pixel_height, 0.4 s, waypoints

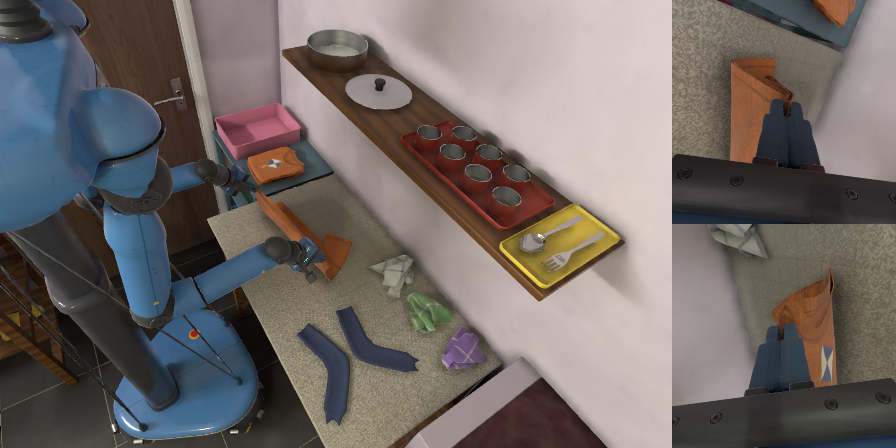R 22 985 731, 54 71 45, -54 71 -46, 4. L -230 986 1034, 53 71 46, 55 -70 46, 5. Base. Camera 1147, 5 75 66, 100 -7 0

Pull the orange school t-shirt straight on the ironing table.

R293290063497500505496 L231217061496500504497 B500500500
